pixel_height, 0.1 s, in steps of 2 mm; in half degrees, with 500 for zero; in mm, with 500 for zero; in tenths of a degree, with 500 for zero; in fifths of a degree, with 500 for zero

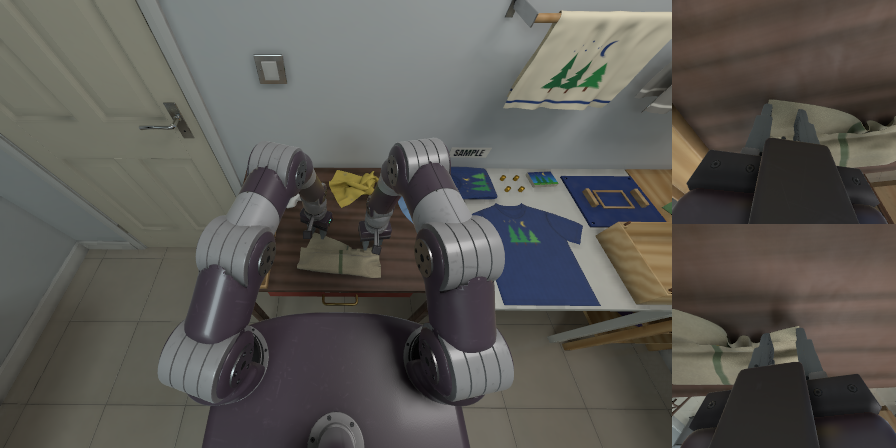R 121 805 429, 0 100 0, 99 0 12, 32. L -64 806 478, 0 100 1, 91 0 -41, 32. Base. Head 0 57. Camera 1618, 0 84 54, 100 0 0

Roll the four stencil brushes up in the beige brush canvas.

R370244403 L318232403 B500500500
